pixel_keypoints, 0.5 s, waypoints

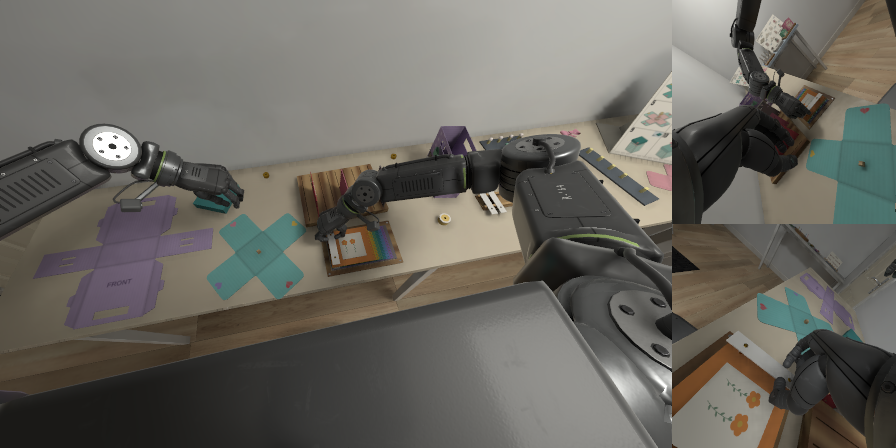R -14 43 644, 2 55 83, -97 20 -11, 8, tips 15 25 90, 15 53 91, 5 38 53, -9 35 47, -18 35 43. L -237 -48 504, 12 38 92, -99 9 9, 11, tips 12 -28 105, 20 -51 106, 5 -51 105, -8 -34 55, -18 -33 50. Base. Head -12 60. Camera 1419, 0 -50 -87

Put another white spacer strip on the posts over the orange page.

R492485505498521503492522505t501508497i501492497m500500500r500500500l500500500 L357420500387468501402466500t500500500m500500500l500500500 B500500500 E500500
